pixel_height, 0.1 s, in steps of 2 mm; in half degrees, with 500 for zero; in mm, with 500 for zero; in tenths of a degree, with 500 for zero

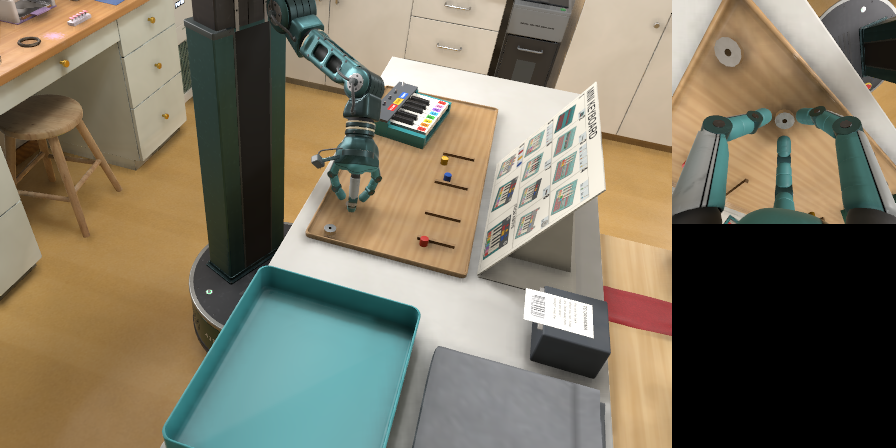R 89 759 968, 0 100 0, 6 0 100, 35, tips 0 -26 152, 22 13 153, -23 13 153. Base. Camera 1575, 5 65 76, 100 -7 0

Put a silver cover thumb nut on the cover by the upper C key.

R351201402500500500501t500500500i500500500m499500500 B500500500
